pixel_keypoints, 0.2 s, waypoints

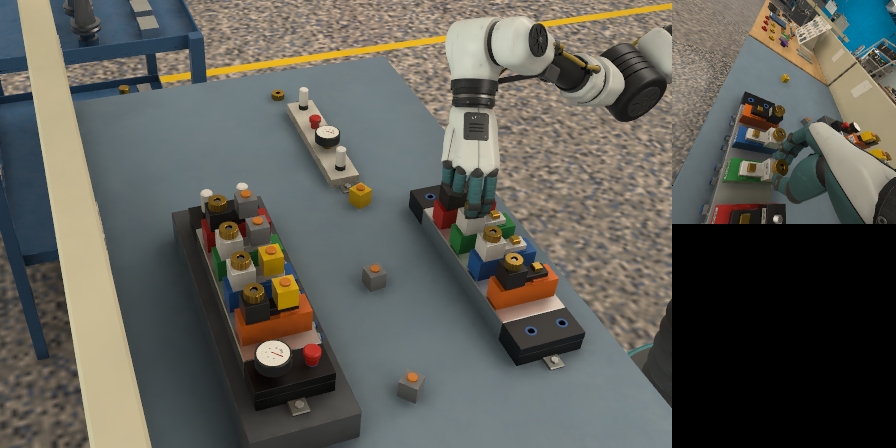R 200 -31 1212, -3 77 64, -4 64 -77, 17, tips 14 31 124, 24 62 125, 6 64 125, -9 40 60, -21 40 54. Base. Camera 858, 3 -77 -64

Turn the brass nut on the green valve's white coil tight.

R650363500642462493631471507t503512497i499494498m500494498r500501497l500501498 B500500500
